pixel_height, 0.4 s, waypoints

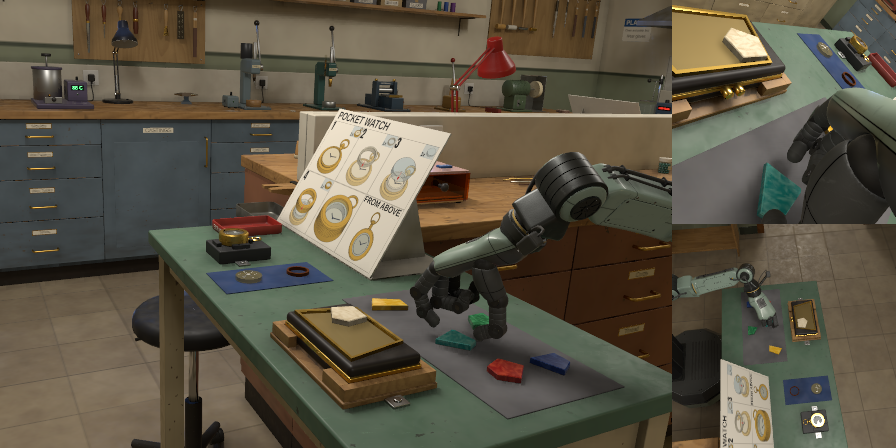R 195 384 893, 0 100 0, -82 -1 58, 33, tips 21 20 133, 21 92 135, 8 52 89, -13 49 79. Base. Camera 404, 1 26 97, 100 -6 0

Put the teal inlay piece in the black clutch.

R457339006500500500496t501503496i501496497m500500500r500500499 B500500500
